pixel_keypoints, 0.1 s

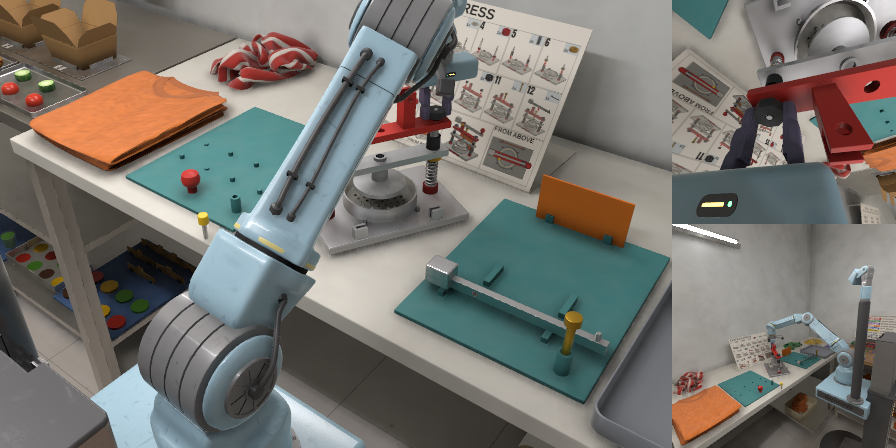R 153 -188 1187, 2 81 59, -94 22 -27, 29. Base. Camera 1580, -2 -81 -59

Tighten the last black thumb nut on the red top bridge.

R594225505597327498584327510 B500500500
